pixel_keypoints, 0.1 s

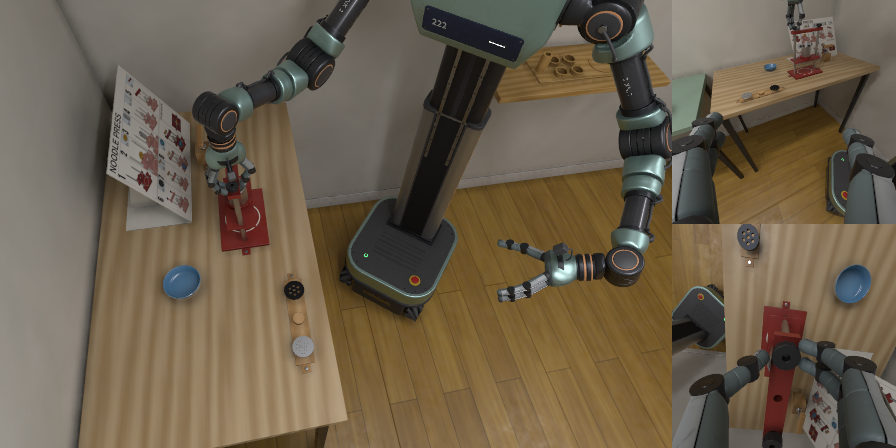R -255 -98 1093, -5 54 84, -93 28 -24, 31, tips 0 -25 145, 12 24 147, -12 24 147. L 390 103 1025, -91 6 40, 23 -74 63, 126, tips 0 75 145, 12 -74 147, -12 -74 147. Base. Camera 1152, 5 -54 -84

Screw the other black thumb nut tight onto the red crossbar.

R389391500406430506387450494t500500500i500499500m500500500 L723564500666528500666604500 B500500500
